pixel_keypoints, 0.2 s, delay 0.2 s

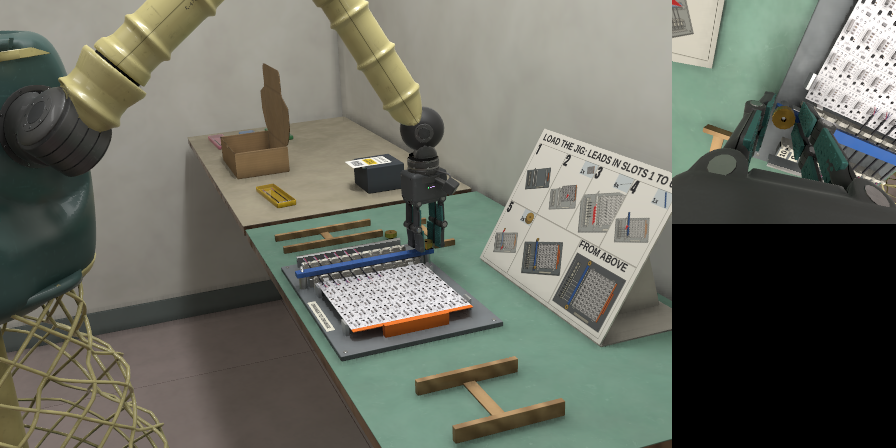R 186 30 1596, 7 94 33, -90 20 -38, 34. Base. Camera 642, -7 -94 -33

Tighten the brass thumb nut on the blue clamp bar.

R586437500596520493580520508 B500500500
